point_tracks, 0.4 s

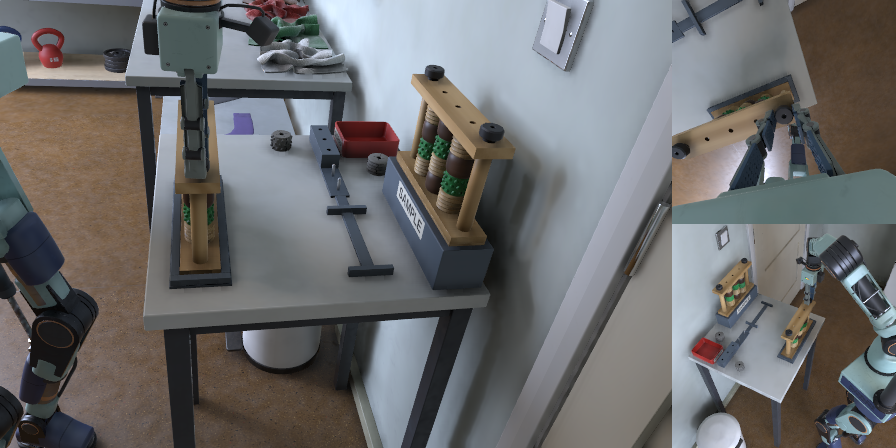R -175 -88 711, -11 81 57, 10 58 -81, 31. Camera 541, 11 -82 -57
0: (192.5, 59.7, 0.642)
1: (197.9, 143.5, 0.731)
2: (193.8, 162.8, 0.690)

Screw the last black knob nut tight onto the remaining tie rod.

0: (192.8, 60.4, 0.643)
1: (210.2, 148.4, 0.726)
2: (181.1, 158.6, 0.697)
